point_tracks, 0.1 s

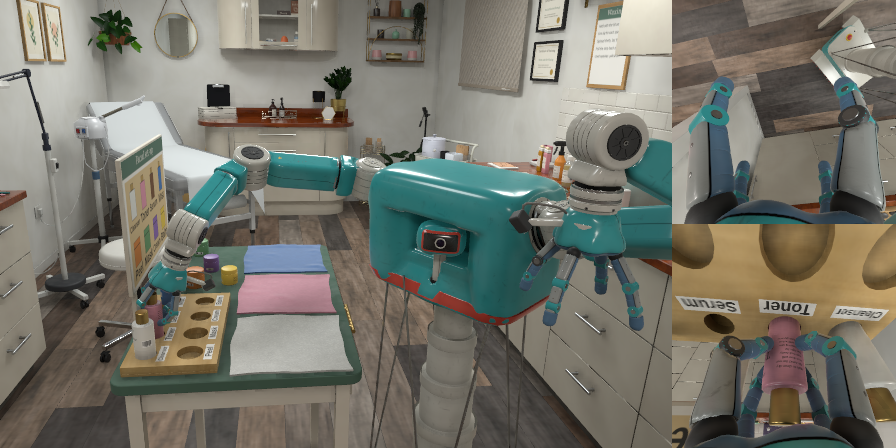R -403 202 1160, -40 90 19, -49 -4 -87, 38, tips 0 -24 122, 25 0 122, 0 27 123, -26 0 123. L 318 102 689, -2 96 29, -66 -24 71, 126, tips 0 73 123, 73 0 123, 0 -73 123, -73 0 123. Base. Camera 1426, 2 -96 -29
0: (171.9, 266.3, 1.138)
1: (163.3, 312.5, 1.185)
2: (142.6, 315.5, 1.135)
3: (0.000, -0.024, 0.122)
4: (0.025, 0.000, 0.122)
5: (0.000, 0.027, 0.123)
6: (-0.026, 0.000, 0.123)
10: (591.4, 212.5, 0.654)
11: (525.2, 282.4, 0.742)
12: (635.4, 320.4, 0.637)
13: (0.000, 0.073, 0.123)
14: (0.073, 0.000, 0.123)
15: (0.000, -0.073, 0.123)
16: (-0.073, 0.000, 0.123)
base: (0.000, 0.000, 0.000)

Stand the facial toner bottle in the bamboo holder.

0: (172.1, 268.3, 1.139)
1: (161.0, 314.6, 1.180)
2: (145.5, 316.9, 1.142)
3: (0.000, -0.013, 0.118)
4: (0.009, -0.002, 0.116)
5: (0.004, 0.012, 0.118)
6: (-0.011, -0.002, 0.118)
10: (591.5, 212.5, 0.654)
11: (525.3, 282.5, 0.741)
12: (635.5, 320.5, 0.637)
